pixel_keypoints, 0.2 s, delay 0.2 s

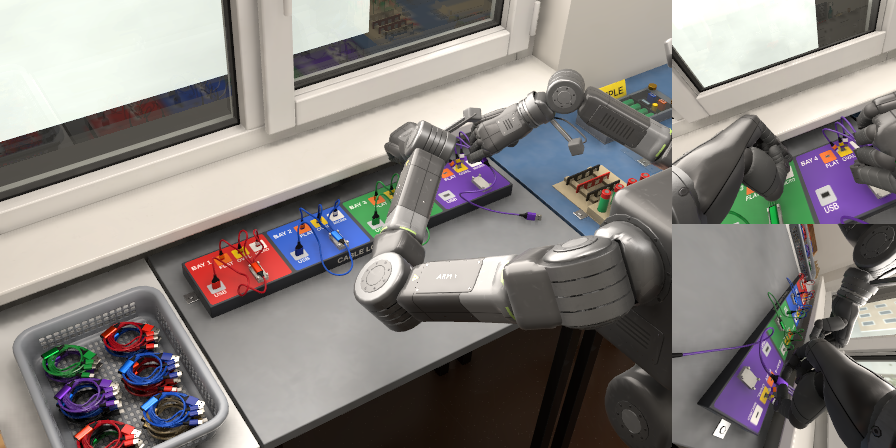R 288 -133 1751, -28 33 90, -86 33 -39, 3, tips 16 33 107, 18 56 109, 7 45 62, -10 43 56, -22 42 51. L 168 -126 1725, 24 46 86, 52 68 -51, 0, tips 21 -45 81, 17 -47 124, 6 -43 75, -10 -40 67, -22 -39 60. Base. Camera 1160, 0 -75 -67

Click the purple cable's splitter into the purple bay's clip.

R666370506646404506639407508t500505496i502491495m500500500r500500500l500500500 L605375476603422484596412481t500500499i500499500m500500500r500500500l500500500 B500500500
